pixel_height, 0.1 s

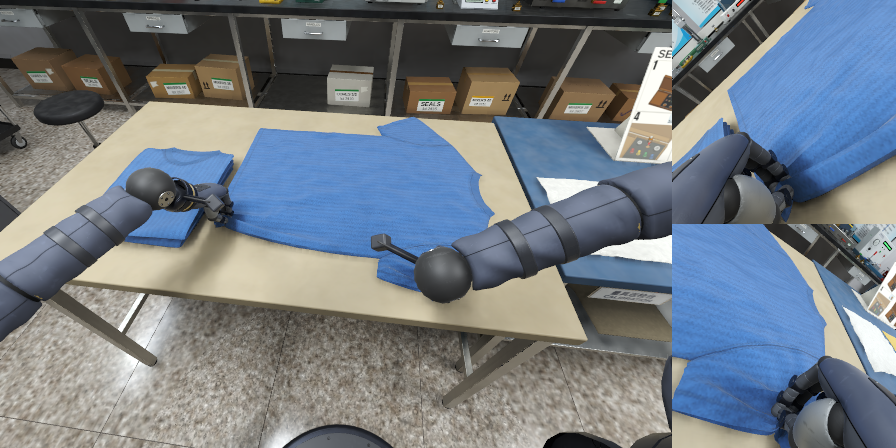R 190 531 306, 1 100 2, 57 -2 82, 0, tips 14 53 118, 21 55 124, 4 57 125, -12 51 122, -28 54 109. L -271 531 478, 1 100 2, -27 2 -96, 0, tips 16 -49 119, 19 -62 126, 4 -56 124, -12 -52 122, -28 -54 110. Base. Head -7 49. Camera 547, 0 75 66, 100 0 0

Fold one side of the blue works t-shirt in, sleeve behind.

R429279024499498500500t506523485i498481490m501488495r500500500l500501500 L223219018500500500500t505474484i501526489m501509496r500500500l500499500 B500500500 E500500
